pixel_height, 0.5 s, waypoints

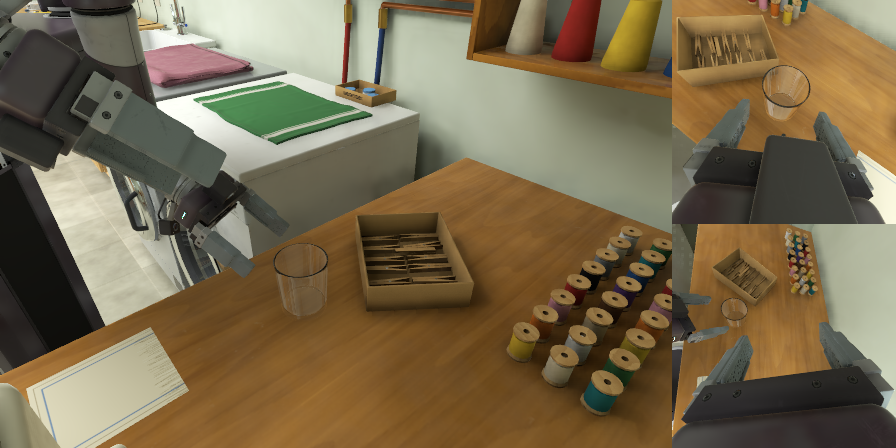R -130 151 309, 71 67 21, 61 -43 -66, 94. L -115 366 493, 75 58 -30, -37 0 -93, 94. Camera 468, -1 56 83, 100 2 0

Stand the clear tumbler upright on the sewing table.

R181169316500500500500 L239208158500499500501
